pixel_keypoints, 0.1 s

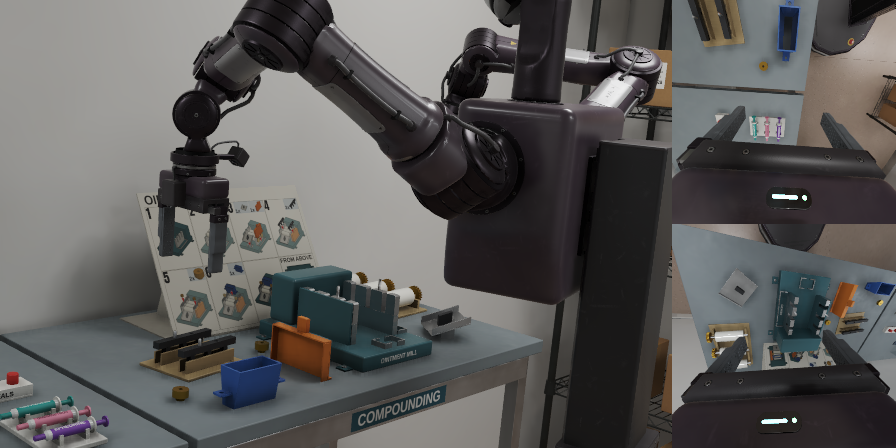R 195 -85 1891, -32 95 2, -48 -14 -87, 110. L -214 47 1391, -7 98 17, 70 17 -69, 110. Base. Camera 549, 8 -98 -17

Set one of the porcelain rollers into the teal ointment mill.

R619364508606457505585434504 L358425500
